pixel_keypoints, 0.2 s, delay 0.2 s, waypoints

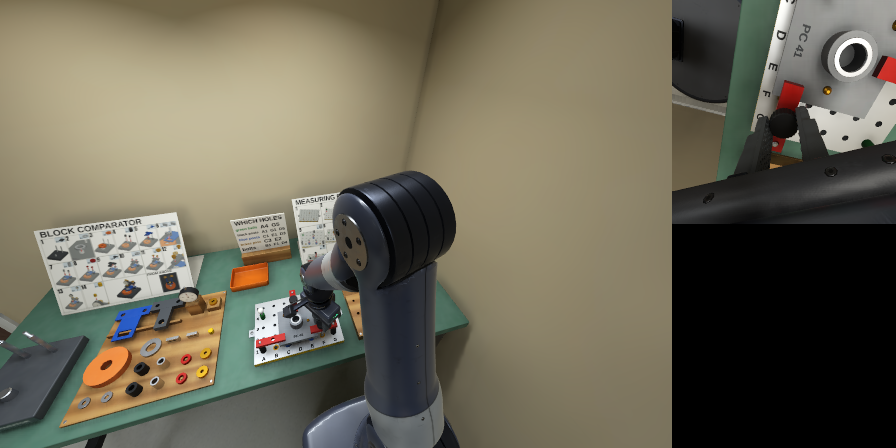R -43 295 666, 0 79 62, -74 -41 53, 27. Base. Camera 706, 0 -79 -61

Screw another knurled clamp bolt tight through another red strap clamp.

R483611505484651511485641497 B501500500
